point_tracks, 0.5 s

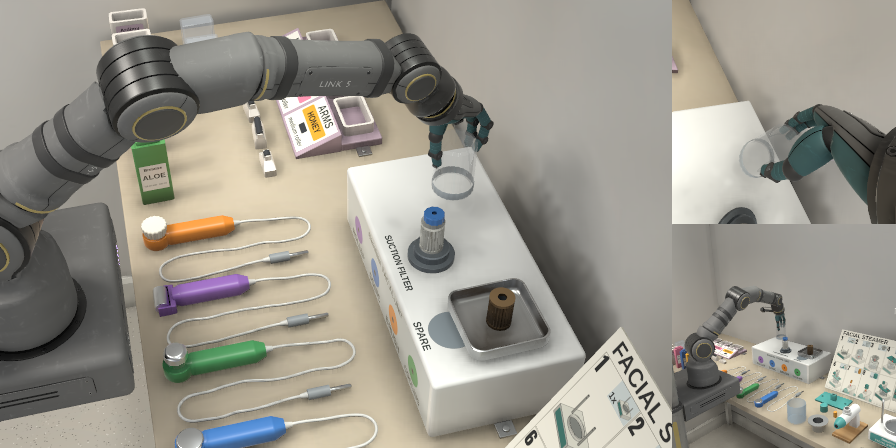R 160 -99 1321, 1 71 70, 79 -44 44, 50, tips 13 9 105, 18 71 105, 3 71 105. Base. Camera 960, -1 -72 -70
0: (460.8, 76.6, 1.237)
1: (434.3, 160.0, 1.305)
2: (472.1, 139.2, 1.336)
3: (0.013, 0.009, 0.105)
4: (0.018, 0.071, 0.105)
5: (0.003, 0.071, 0.105)
base: (0.000, 0.000, 0.000)

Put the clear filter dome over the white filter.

0: (450.6, 67.2, 1.152)
1: (430.0, 156.2, 1.221)
2: (456.9, 135.7, 1.250)
3: (0.015, 0.036, 0.099)
4: (0.017, 0.054, 0.103)
5: (0.004, 0.060, 0.103)
